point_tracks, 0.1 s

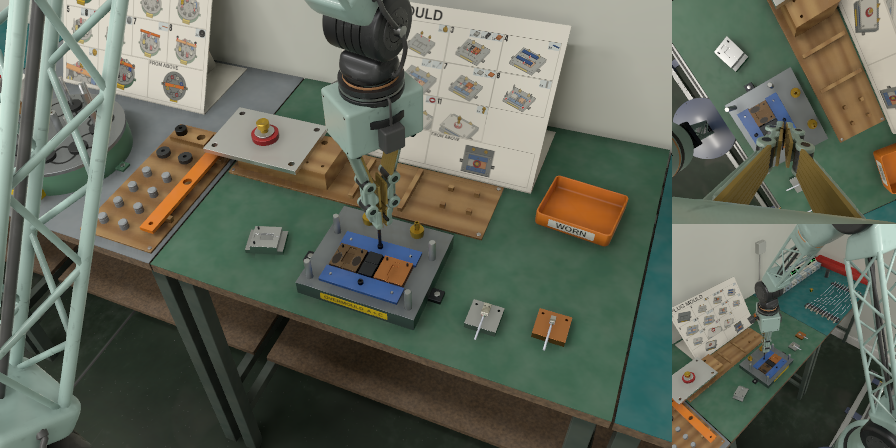R 70 -20 1082, 9 69 72, 89 -38 26, 3. Base. Camera 1672, -9 -69 -72
0: (374.9, 153.7, 0.996)
1: (372.1, 213.6, 1.079)
2: (384.8, 208.1, 1.085)
base: (0.000, 0.000, 0.000)

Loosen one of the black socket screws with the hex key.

0: (376.0, 153.4, 0.998)
1: (375.6, 214.1, 1.079)
2: (383.4, 207.0, 1.089)
